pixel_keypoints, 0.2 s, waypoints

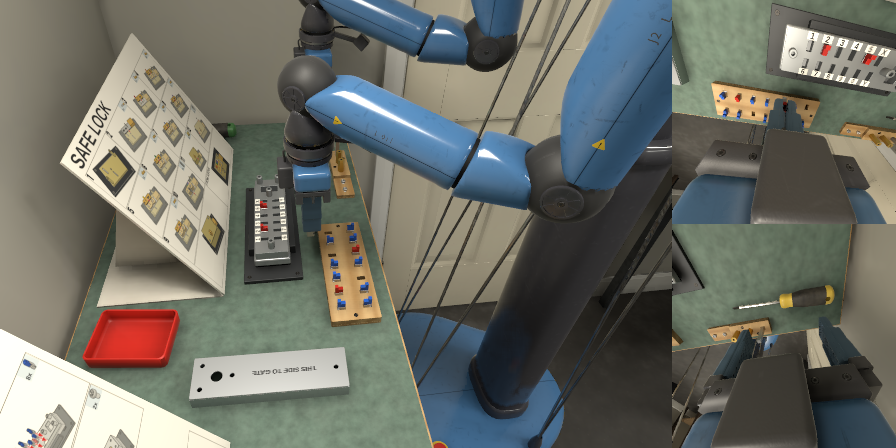R -39 -258 978, -2 74 67, -13 -66 74, 94. L -39 -5 724, -1 75 67, -13 -66 74, 5. Base. Camera 575, 2 -74 -67

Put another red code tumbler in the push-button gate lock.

R480234500 L451385521454474516454487522 B500500500
